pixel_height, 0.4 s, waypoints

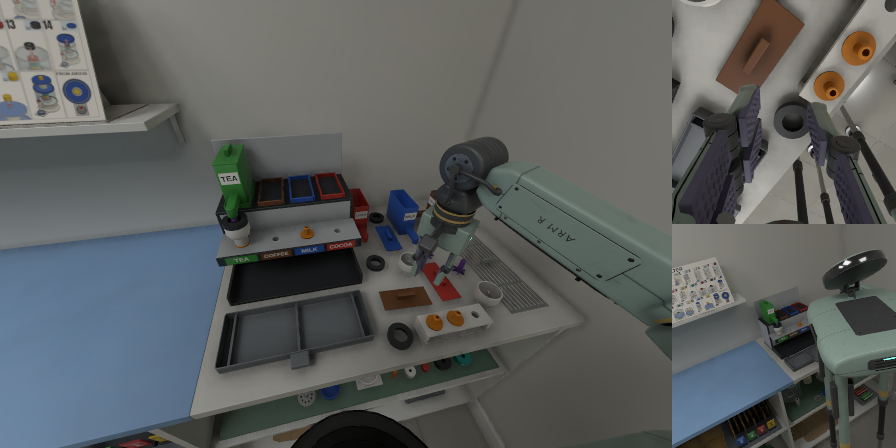R 203 380 321, -1 100 1, 69 1 -72, 34. Base. Head 13 38. Camera 548, 0 62 79, 100 0 0

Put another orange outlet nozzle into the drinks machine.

R464298122500528499500 B500500500 E500500
